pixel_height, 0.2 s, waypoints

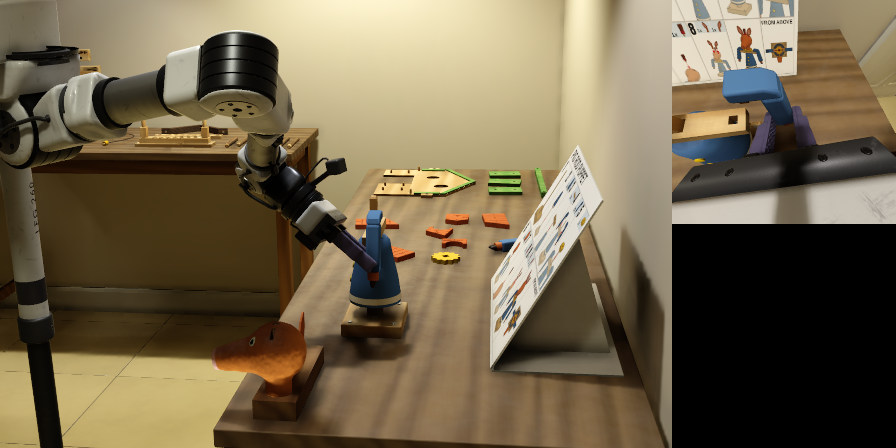R 39 449 1440, 73 63 -25, -15 -21 -97, 24. Base. Camera 594, -1 26 97, 100 2 0

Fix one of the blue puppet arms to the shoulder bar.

R369264139500501501494 B500500500
